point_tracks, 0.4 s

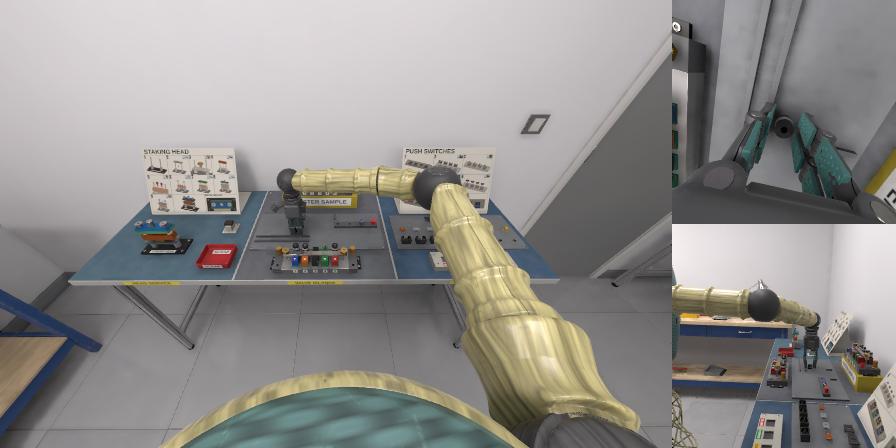R -165 17 950, 0 74 67, 0 -67 74, 33. Head -10 42. Camera 677, 0 -74 -67
0: (292.3, 204.7, 0.869)
1: (295.3, 231.5, 0.931)
2: (296.8, 222.9, 0.970)
head: (-0.169, 0.733)

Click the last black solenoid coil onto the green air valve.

0: (292.7, 204.5, 0.869)
1: (295.7, 229.5, 0.939)
2: (296.6, 224.6, 0.961)
